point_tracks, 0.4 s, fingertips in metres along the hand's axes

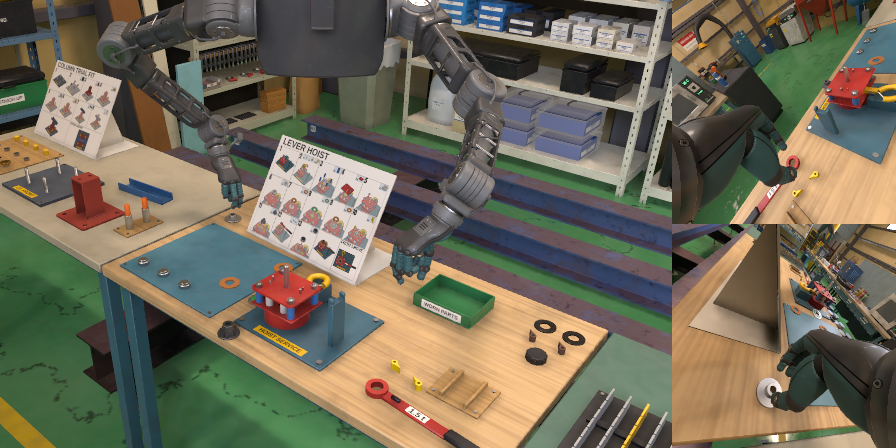R -309 -69 2044, -1 89 46, 45 42 -79, 33, tips 15 23 124, 24 70 126, 6 71 126, -10 40 66. L 153 106 1384, -2 88 47, 93 -16 34, 17, tips 15 -25 125, 15 -70 125, 6 -43 74, -10 -40 66. Base. Camera 947, 2 -89 -46
0: (229.9, 163.0, 1.989)
1: (229.3, 196.6, 2.065)
2: (235.1, 203.5, 2.024)
3 thumb: (0.015, 0.023, 0.124)
4 index: (0.024, 0.070, 0.126)
5 middle: (0.006, 0.071, 0.126)
6 ring: (-0.010, 0.040, 0.066)
10: (414.4, 223.2, 1.328)
11: (418.1, 273.5, 1.390)
12: (402.0, 276.9, 1.378)
13 thumb: (0.015, -0.025, 0.125)
14 index: (0.015, -0.070, 0.125)
15 middle: (0.006, -0.043, 0.074)
16 ring: (-0.010, -0.040, 0.066)
base: (0.000, 0.000, 0.000)

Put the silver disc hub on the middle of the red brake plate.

0: (230.1, 166.7, 1.993)
1: (229.6, 200.0, 2.070)
2: (235.3, 207.0, 2.028)
3 thumb: (0.015, 0.023, 0.125)
4 index: (0.023, 0.071, 0.126)
10: (414.3, 223.2, 1.328)
11: (418.0, 273.5, 1.390)
12: (402.0, 276.9, 1.378)
14 index: (0.015, -0.069, 0.125)
15 middle: (0.006, -0.044, 0.074)
